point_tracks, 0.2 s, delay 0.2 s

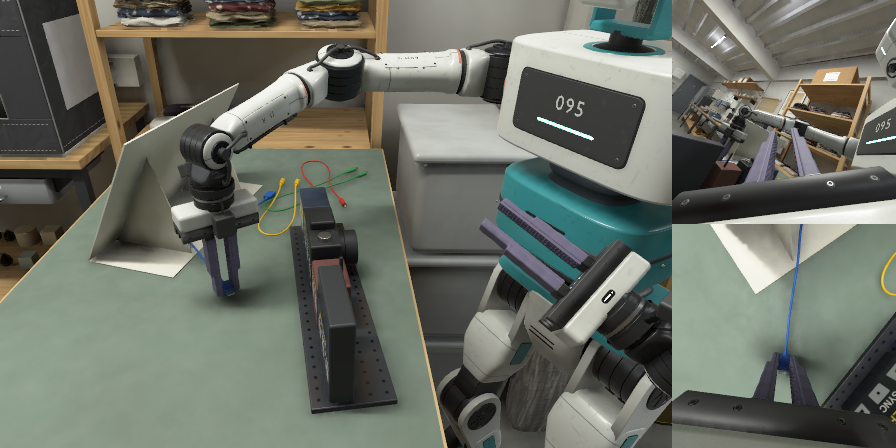R -195 107 846, -1 86 51, 84 -27 47, 19. L 212 -6 621, -70 -64 32, 70 -71 10, 26. Base. Camera 549, 1 -86 -51
0: (216.9, 225.4, 0.785)
1: (214.4, 287.3, 0.837)
2: (235.3, 280.0, 0.855)
10: (577.2, 280.8, 0.583)
11: (509.7, 205.6, 0.623)
12: (486.3, 230.5, 0.618)
base: (0.000, 0.000, 0.000)

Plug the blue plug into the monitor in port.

0: (228.7, 213.1, 0.751)
1: (231.3, 277.3, 0.805)
2: (240.8, 272.2, 0.818)
10: (577.5, 280.7, 0.583)
11: (510.0, 205.5, 0.623)
12: (486.6, 230.4, 0.618)
